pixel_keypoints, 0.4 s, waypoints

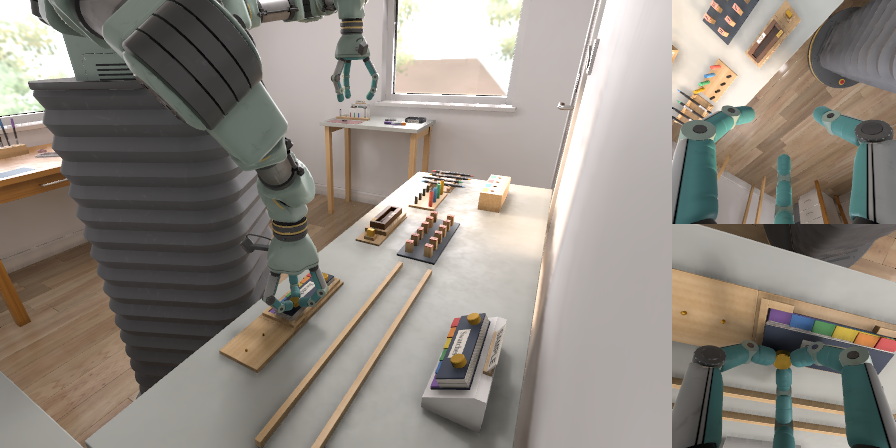R -74 152 685, 3 91 42, 73 -30 61, 15, tips 0 -18 132, 13 9 132, -11 6 132. L 46 -358 1001, 3 90 43, -71 32 -63, 75, tips 0 46 146, 39 -23 146, -39 -23 146. Base. Camera 460, -3 -90 -43

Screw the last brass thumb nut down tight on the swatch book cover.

R453537497454619517463621478t500507496i492493494m504498499 L515235500505309502526304497t500500500i501500500m499500500 B500500500
